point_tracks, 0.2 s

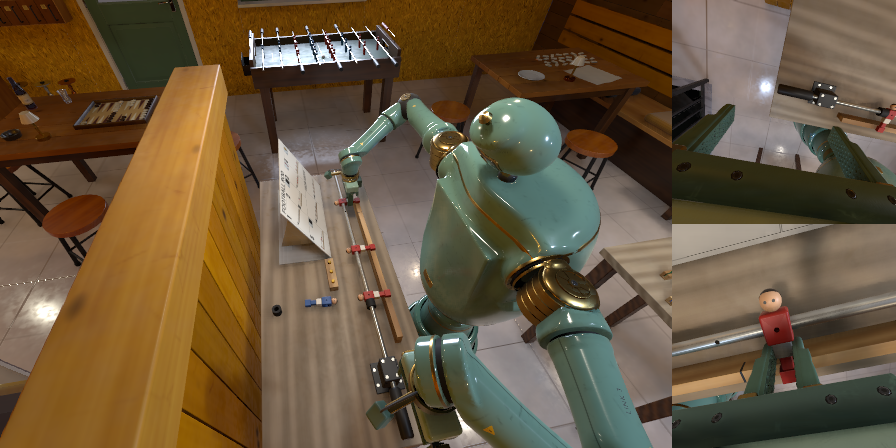R 57 -97 1263, 2 67 74, -16 -73 67, 20. L 134 313 515, 1 68 74, -17 -73 67, 110. Base. Camera 926, -1 -68 -74
0: (348.9, 176.9, 1.174)
1: (349.6, 202.9, 1.250)
2: (347.7, 196.4, 1.276)
10: (430.2, 388.6, 0.426)
11: (402.2, 368.0, 0.558)
12: (429.0, 455.6, 0.471)
base: (0.000, 0.000, 0.000)

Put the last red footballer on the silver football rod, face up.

0: (350.2, 181.0, 1.158)
1: (350.4, 205.5, 1.240)
2: (349.4, 202.2, 1.253)
10: (430.1, 388.6, 0.426)
11: (402.1, 368.0, 0.558)
12: (428.9, 455.6, 0.471)
